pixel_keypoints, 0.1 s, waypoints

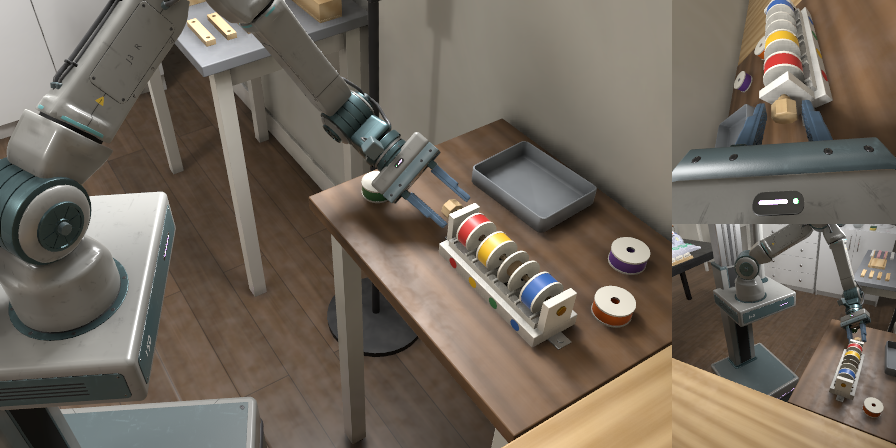R 182 -25 1119, 73 67 -15, -65 75 15, 43. Camera 1591, -4 -73 -68

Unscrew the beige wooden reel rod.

R549417506623450494604498508
